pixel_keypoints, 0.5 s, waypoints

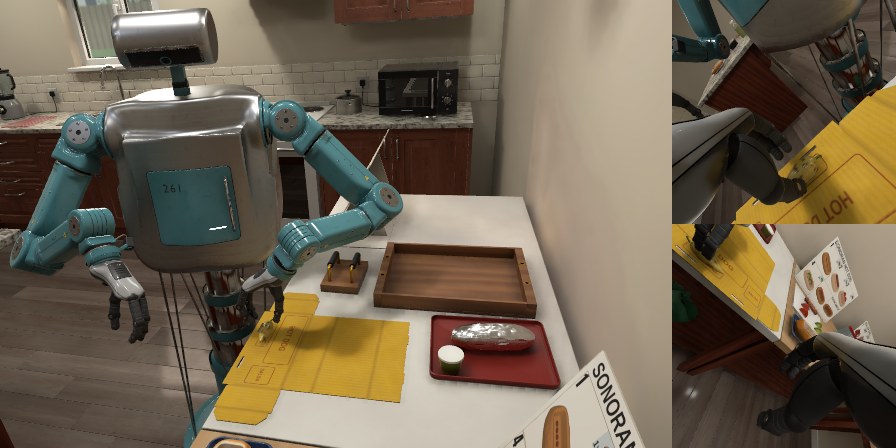R -419 210 946, -10 98 18, 82 19 -54, 59, tips 15 10 124, 21 84 125, 4 84 125. L -162 210 1074, 6 93 36, 97 3 -23, 39, tips 15 -20 124, 22 -73 125, 4 -74 126. Base. Camera 670, -7 -91 -41

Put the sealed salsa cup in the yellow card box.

R292569500279645502304665498t500500500i500500500m500500500 L447541441472615450434619439t500512500i500487500m500487500 B500500500
